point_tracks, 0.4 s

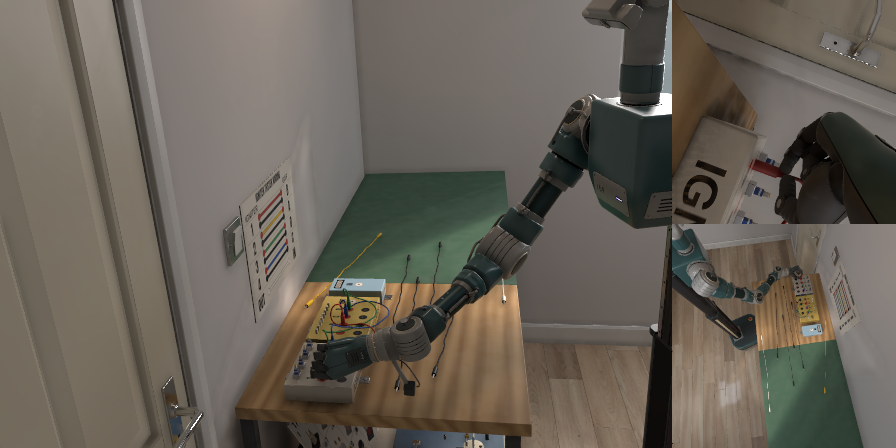R -40 306 1444, -63 15 76, -72 26 -64, 0, tips 13 39 105, 19 53 108, 7 45 63, -10 43 56, -22 42 51. Base. Camera 851, -8 -94 -34
0: (352.3, 364.8, 1.353)
1: (319.8, 362.3, 1.451)
2: (313.0, 366.0, 1.438)
3: (0.013, 0.039, 0.105)
4: (0.019, 0.053, 0.108)
5: (0.007, 0.045, 0.063)
6: (-0.010, 0.043, 0.056)
7: (-0.022, 0.042, 0.051)
base: (0.000, 0.000, 0.000)

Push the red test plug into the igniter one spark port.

0: (352.9, 365.3, 1.356)
1: (321.4, 362.7, 1.455)
2: (313.7, 367.0, 1.441)
3: (0.017, 0.031, 0.107)
4: (0.017, 0.062, 0.108)
5: (0.007, 0.044, 0.071)
6: (-0.010, 0.041, 0.063)
7: (-0.021, 0.040, 0.057)
